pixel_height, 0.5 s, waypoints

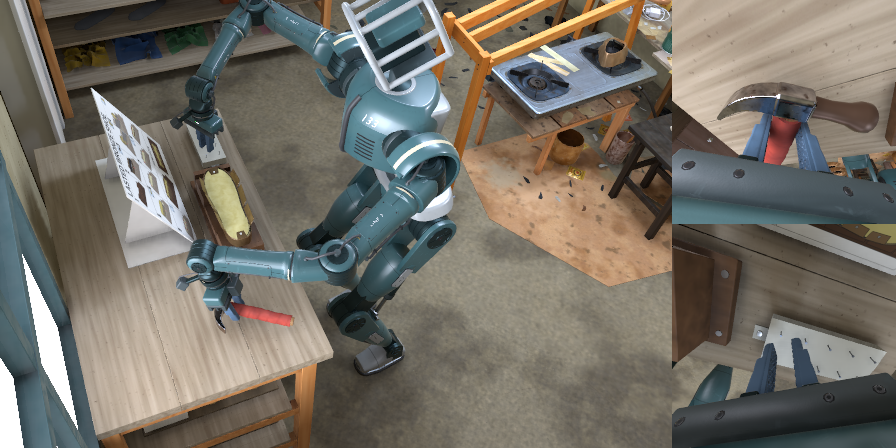R -288 1409 1453, 1 100 0, -81 1 59, 20. L -149 1422 901, 33 94 -5, 20 -2 98, 30. Base. Camera 1476, 5 77 64, 100 -7 0

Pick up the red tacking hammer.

R205144067 L239306055500479500470 B500500500
